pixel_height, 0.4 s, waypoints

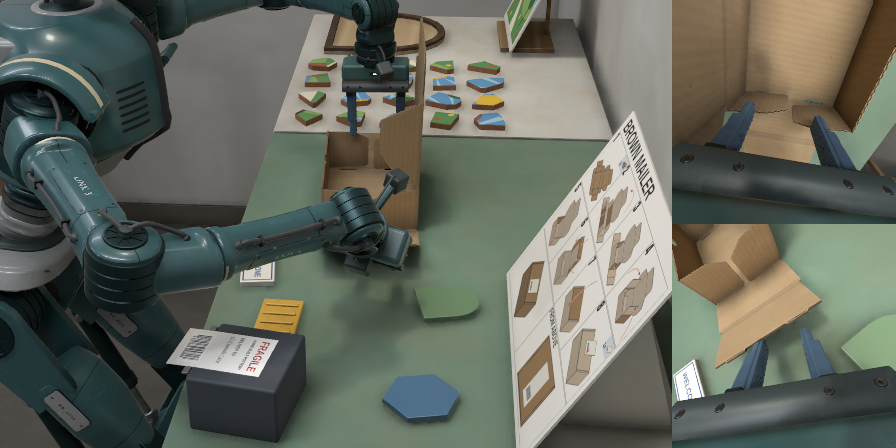R 50 770 1340, 16 68 71, 93 14 -35, 40. L 62 732 1720, 2 100 0, -100 2 8, 68. Base. Camera 814, 0 47 88, 100 1 0

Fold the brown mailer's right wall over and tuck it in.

R375225078511538561500 L375134069500500502501 B500500500
